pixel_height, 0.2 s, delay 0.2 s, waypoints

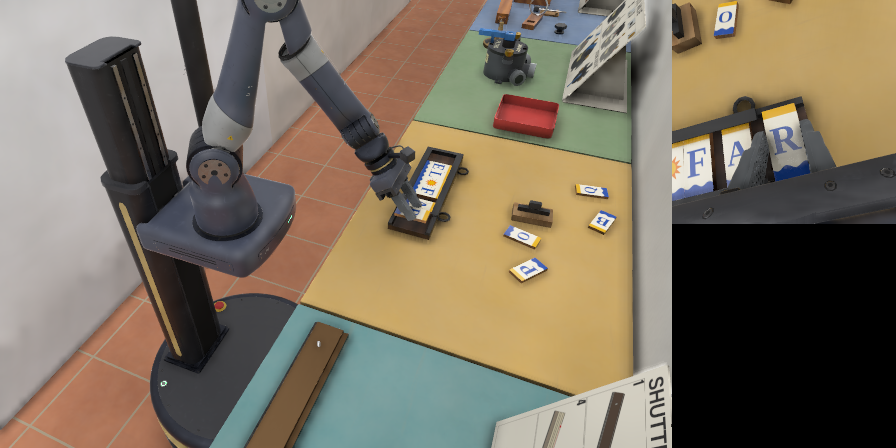R 167 739 878, 55 80 -25, -40 -1 -92, 36. Base. Camera 795, -1 67 75, 100 1 0

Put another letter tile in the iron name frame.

R413209053500500500490 B500500500
